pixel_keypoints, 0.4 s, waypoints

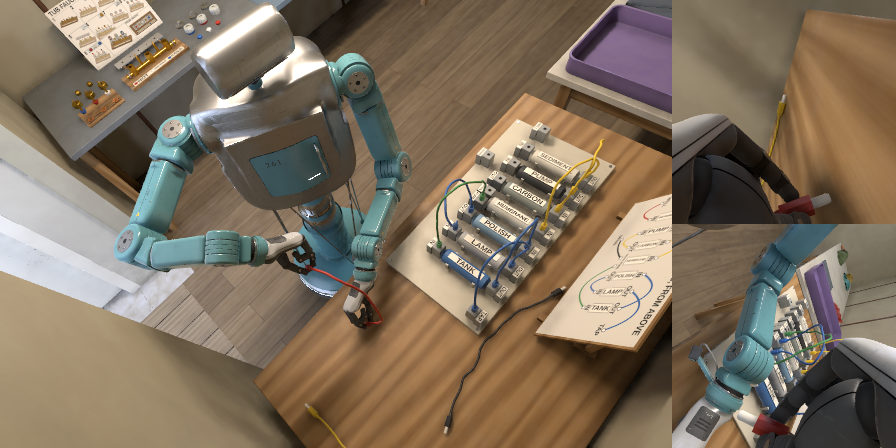R -67 103 925, 51 67 54, 67 -70 23, 3, tips 16 35 124, 16 60 125, 7 45 62. L 88 283 1112, 43 81 40, 69 -58 42, 2, tips 15 -34 124, 17 -59 125, 7 -43 71. Base. Camera 1147, -20 -46 -87

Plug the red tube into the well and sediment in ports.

R434514515460574496464567494t501515495i502485495m500500500 L517580457535632445531636449t502485495i502515494m500500496 B500500500
